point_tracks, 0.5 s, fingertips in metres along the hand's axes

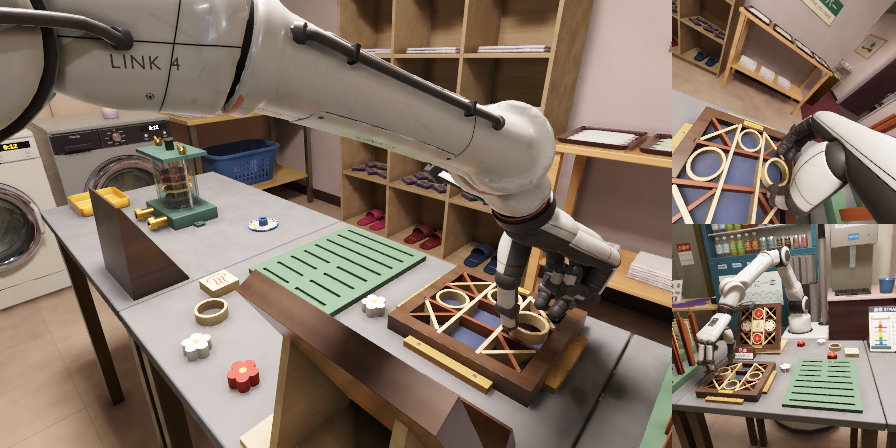R 282 125 574, 3 91 42, 91 -20 37, 55, tips 22 29 177, 34 106 178, 9 106 178, -14 61 79, -31 59 72. Base. Camera 416, -2 -92 -40
0: (545.9, 235.5, 0.523)
1: (510.3, 316.9, 0.560)
2: (548.2, 302.5, 0.587)
3 thumb: (0.022, 0.029, 0.177)
4 index: (0.034, 0.106, 0.178)
5 middle: (0.009, 0.106, 0.178)
6 ring: (-0.014, 0.061, 0.079)
7 little: (-0.031, 0.059, 0.072)
base: (0.000, 0.000, 0.000)

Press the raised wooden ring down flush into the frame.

0: (547.3, 229.1, 0.520)
1: (520.4, 308.5, 0.562)
2: (542.8, 299.9, 0.578)
3 thumb: (0.022, 0.043, 0.177)
4 index: (0.034, 0.088, 0.179)
5 middle: (0.009, 0.090, 0.178)
6 ring: (-0.014, 0.057, 0.093)
7 little: (-0.030, 0.055, 0.085)
